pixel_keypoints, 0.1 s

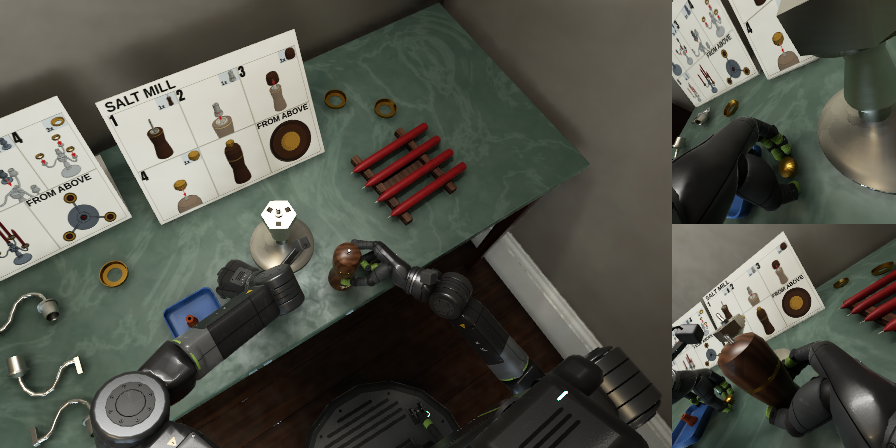R 18 93 1052, -94 27 19, -18 -90 40, 38, tips 16 20 124, 25 72 125, 7 74 125, -10 43 56, -22 42 51. L -191 133 1070, -5 41 91, 86 48 -16, 36, tips 15 -21 125, 24 -73 126, 6 -72 125, -10 -40 66, -22 -39 60. Base. Camera 1055, 6 -41 -91

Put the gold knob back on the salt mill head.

R563543500509579503506551497t504536488i497481494m499485495r500499500l500500500 L403563500417598501402585498t500488500i500512500m500511500r500500500l500500500
